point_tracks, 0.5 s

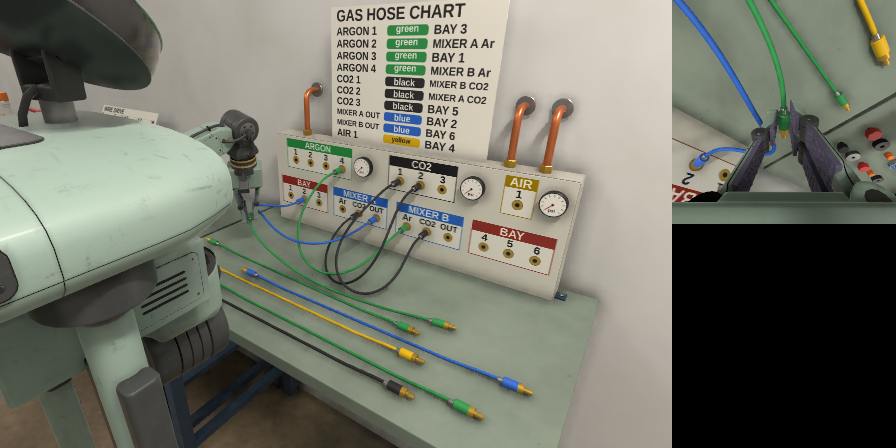R -231 -28 1107, -2 80 59, -99 7 -14, 15. Base. Camera 519, -1 -91 -41
0: (244.1, 173.4, 1.036)
1: (255.5, 212.0, 1.110)
2: (242.4, 212.9, 1.105)
base: (0.000, 0.000, 0.000)

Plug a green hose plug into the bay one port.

0: (257.3, 159.5, 1.116)
1: (269.3, 197.6, 1.181)
2: (263.6, 196.5, 1.189)
